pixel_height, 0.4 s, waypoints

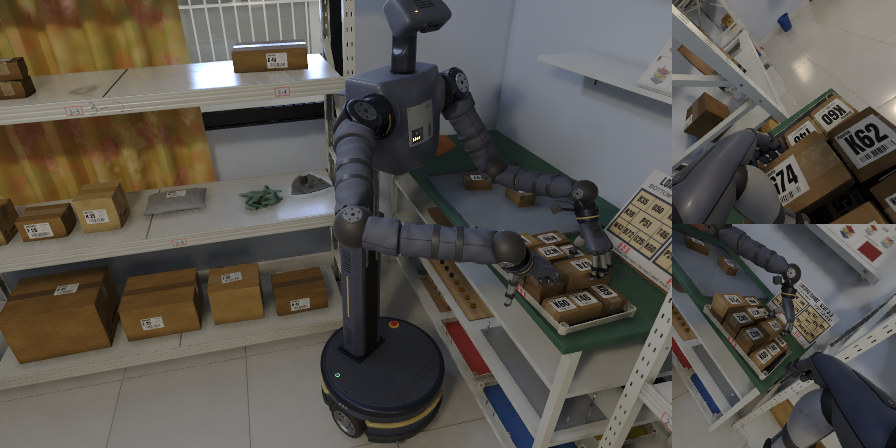R 419 694 815, 11 99 8, 82 -14 55, 96, tips 15 -12 123, 21 106 124, 4 106 125, -13 107 122, -28 104 102. L 708 830 1072, -3 100 9, -26 -10 96, 80, tips 15 1 124, 21 -95 125, 4 -94 125, -12 -94 122, -27 -93 108. Base. Camera 940, -2 52 85, 100 4 0

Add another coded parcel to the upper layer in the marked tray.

R524289246t500500500i500500500r500500500l500500500 L581262115510500503499t500500500i500500500m500500500r500500500l500498499 B500500500
